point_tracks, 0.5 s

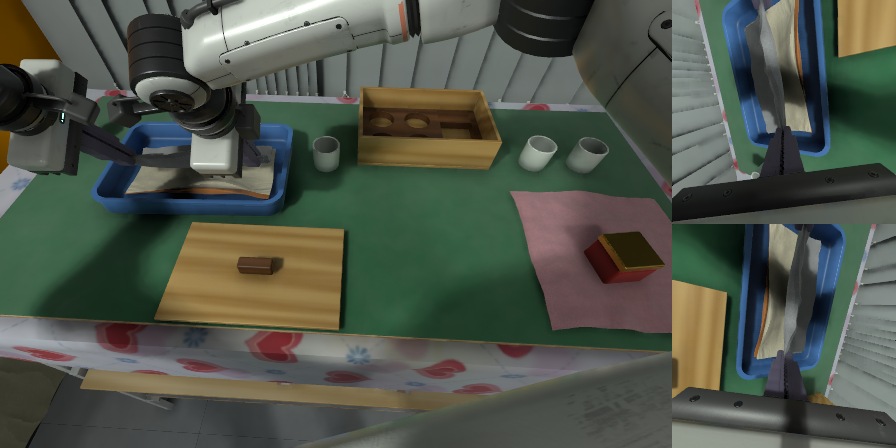R -138 -109 542, 2 11 99, 2 -99 11, 2. L -348 -111 544, 1 12 99, -2 99 -12, 2. Base. Head -12 53. Camera 458, 0 -60 -80
0: (225.3, 127.7, 0.423)
1: (250.4, 163.2, 0.541)
2: (251.1, 149.9, 0.544)
10: (63.2, 125.4, 0.425)
11: (122.8, 161.9, 0.543)
12: (124.1, 148.6, 0.545)
base: (0.000, 0.000, 0.000)
head: (-0.217, 0.930)

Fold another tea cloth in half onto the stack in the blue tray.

0: (228.3, 150.7, 0.435)
1: (252.2, 181.9, 0.553)
2: (252.8, 169.2, 0.556)
10: (70.8, 148.4, 0.437)
11: (127.2, 180.4, 0.554)
12: (128.6, 167.6, 0.557)
